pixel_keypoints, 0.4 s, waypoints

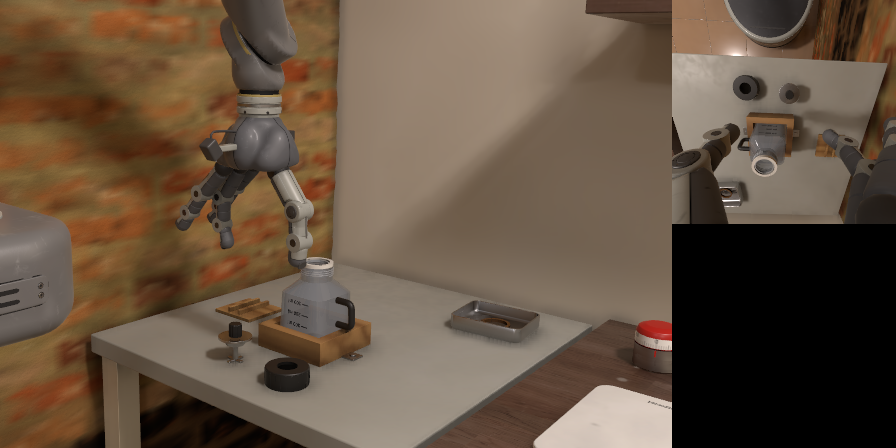R -108 25 1051, -3 97 22, -77 -16 61, 113, tips 0 -72 176, 30 124 157, 0 64 178, -30 124 157. Base. Camera 420, 3 -98 -21

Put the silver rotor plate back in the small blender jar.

R399462496425601503374578487t500512500i500500500m500481500r500500500 B500500500
